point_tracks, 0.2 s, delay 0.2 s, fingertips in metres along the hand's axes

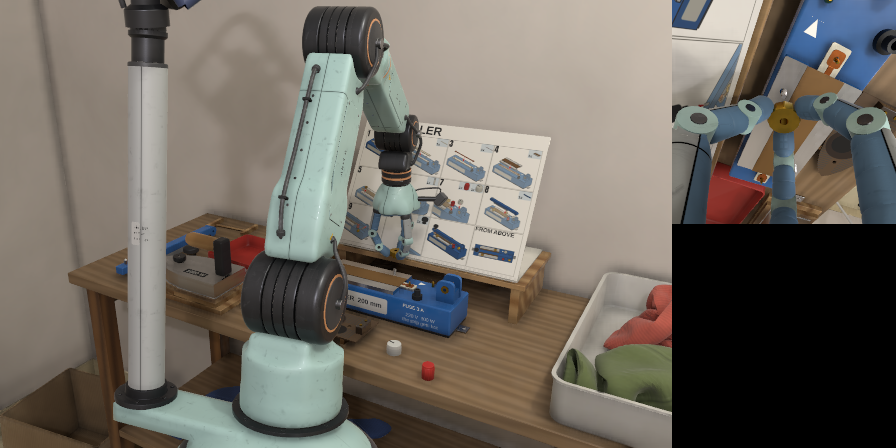R 125 55 1385, 3 93 37, -60 31 -74, 20, tips 0 -18 146, 15 9 146, -16 9 146. Base. Camera 665, -1 -94 -35
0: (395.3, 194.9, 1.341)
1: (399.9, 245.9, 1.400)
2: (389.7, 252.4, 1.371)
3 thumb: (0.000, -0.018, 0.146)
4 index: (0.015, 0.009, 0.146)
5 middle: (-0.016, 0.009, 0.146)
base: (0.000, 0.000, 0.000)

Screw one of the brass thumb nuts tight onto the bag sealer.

0: (393.9, 206.7, 1.349)
1: (396.6, 258.1, 1.403)
2: (390.3, 262.3, 1.384)
3 thumb: (0.000, -0.007, 0.141)
4 index: (0.002, 0.002, 0.139)
5 middle: (-0.002, 0.000, 0.139)
